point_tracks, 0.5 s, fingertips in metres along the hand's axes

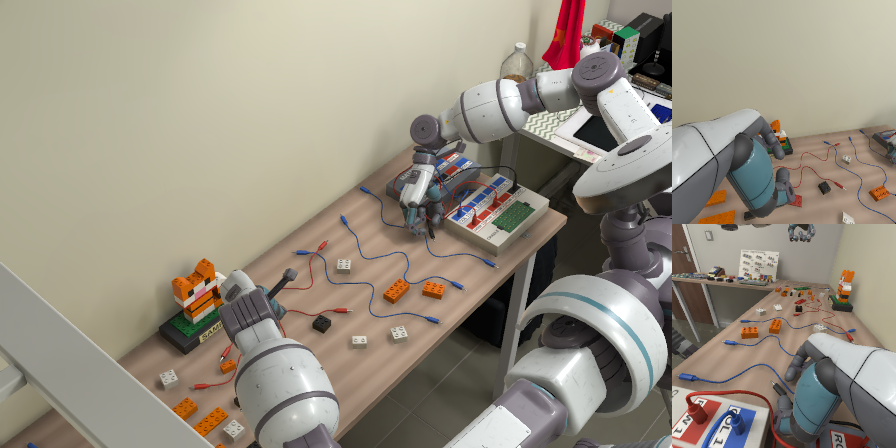R 239 16 2250, 32 88 36, -73 47 -50, 14, tips 24 34 133, 26 83 135, 9 54 93. L -133 154 1719, 39 30 87, 74 45 -49, 6, tips 24 -39 133, 26 -78 135, 8 -54 92. Camera 1560, -1 -73 -68
0: (414.8, 187.5, 2.207)
1: (432.6, 226.1, 2.258)
2: (423.6, 232.4, 2.241)
3 thumb: (0.024, 0.034, 0.133)
4 index: (0.026, 0.083, 0.135)
5 middle: (0.009, 0.054, 0.093)
10: (237.4, 287.2, 1.615)
11: (272.0, 304.9, 1.713)
12: (262.6, 298.3, 1.726)
13 thumb: (0.024, -0.039, 0.133)
14 index: (0.026, -0.078, 0.135)
15 middle: (0.008, -0.054, 0.092)

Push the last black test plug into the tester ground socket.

0: (416.5, 191.0, 2.204)
1: (435.2, 227.8, 2.260)
2: (427.6, 234.9, 2.241)
4 index: (0.025, 0.083, 0.135)
5 middle: (0.009, 0.054, 0.092)
10: (237.3, 287.3, 1.615)
11: (271.9, 305.0, 1.713)
12: (262.6, 298.4, 1.725)
13 thumb: (0.024, -0.040, 0.133)
14 index: (0.026, -0.077, 0.135)
15 middle: (0.008, -0.054, 0.093)
